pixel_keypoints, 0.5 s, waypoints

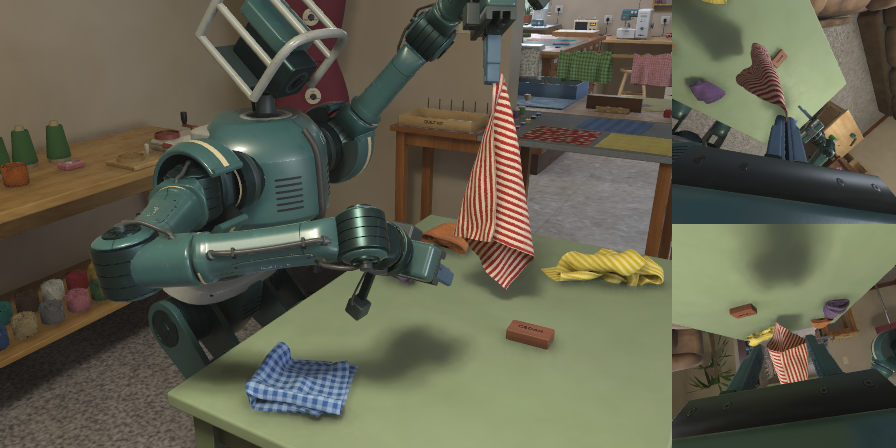R 131 71 954, 48 27 83, -83 -18 53, 60. L 249 -237 1032, -2 100 -2, 1 -2 -100, 2. Base. Camera 1362, -2 -94 -35

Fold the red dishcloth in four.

R554542500 L663168498652276504652280499 B500500500
